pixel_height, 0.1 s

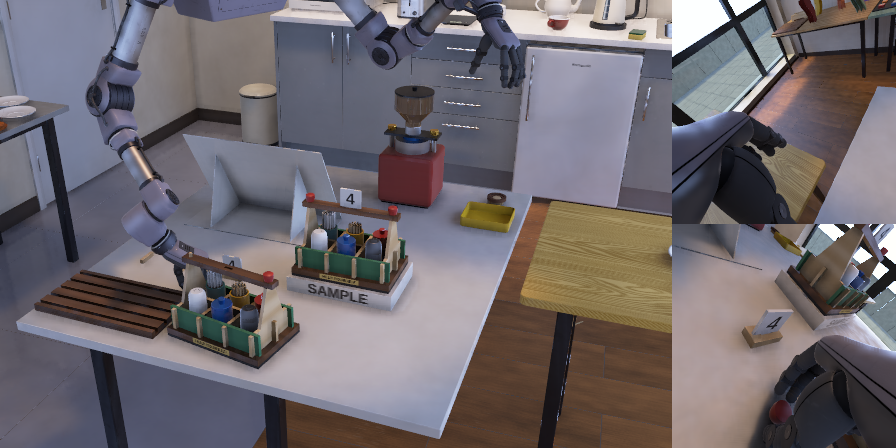R -350 948 1574, 0 100 0, 99 0 15, 32, tips 15 23 125, 23 70 126, 5 70 125, -11 40 66, -27 38 59. L 373 488 1796, -17 98 -5, -59 -7 81, 96, tips 15 12 123, 26 -105 124, 5 -106 125, -16 -106 122, -40 -102 103. Base. Camera 966, 0 44 90, 100 1 0

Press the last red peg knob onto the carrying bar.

R195286017500500500499t500501500i500499500m500499500r500501499l500500499 L489075478 B500500500
